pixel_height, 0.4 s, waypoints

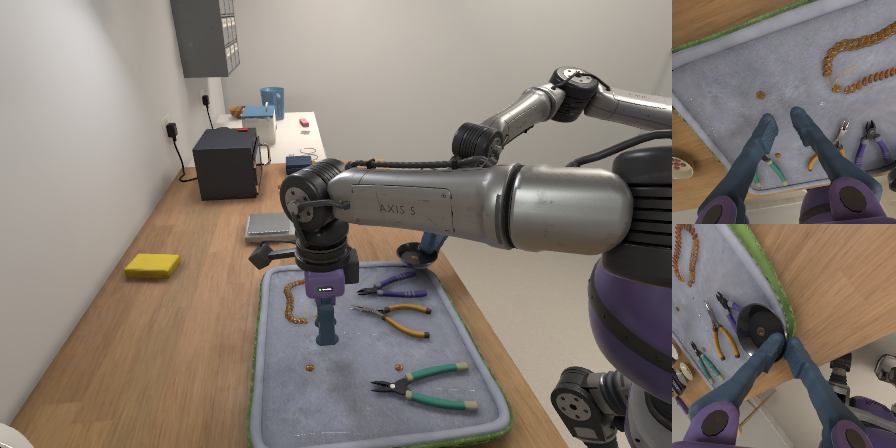R 181 403 640, -37 88 -28, 71 47 52, 3. L -16 395 414, 2 100 2, -9 -2 100, 18. Camera 465, 0 48 88, 100 1 0

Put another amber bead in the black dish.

R429245062500500500497 L307344065498506502500
